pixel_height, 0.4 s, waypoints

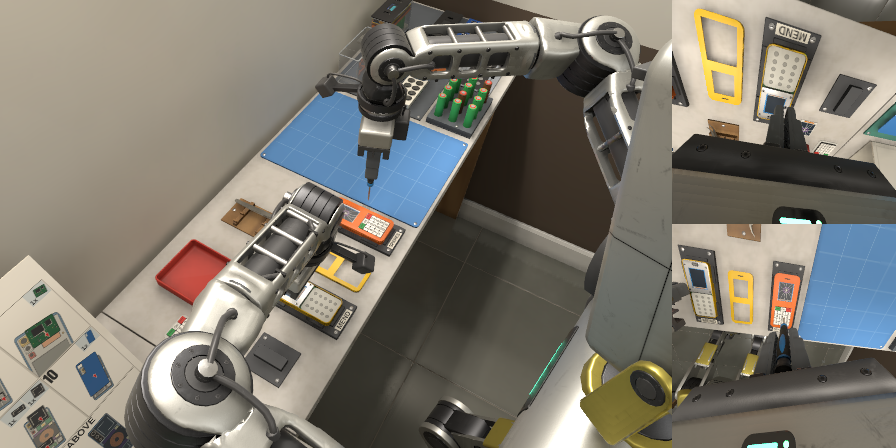R 78 591 577, 0 100 0, 16 0 99, 16. L -43 696 411, -15 99 7, -48 -1 -88, 4. Base. Camera 759, 2 79 61, 100 -3 0

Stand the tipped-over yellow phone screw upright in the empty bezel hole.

R372166167500500500484 L305288042492503483503 B500500500
